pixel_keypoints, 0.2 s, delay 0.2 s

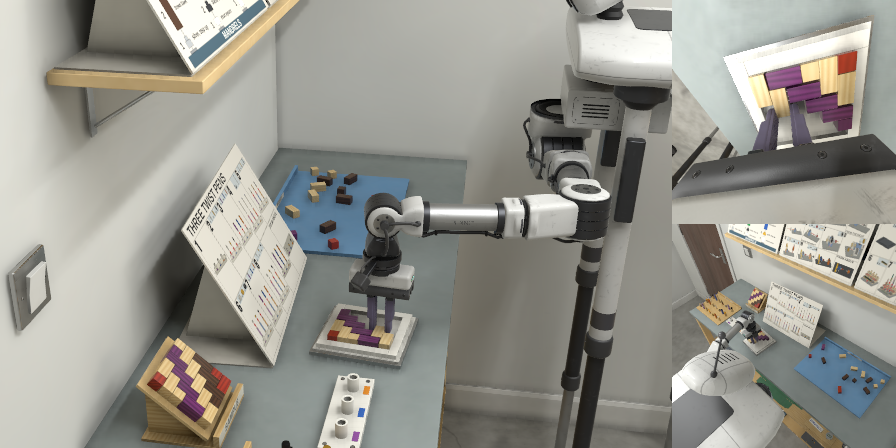R 83 187 1673, 0 90 43, -96 -12 25, 18. Base. Camera 1780, 1 -90 -43

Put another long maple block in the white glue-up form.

R545564500557652499529645501 B500500500
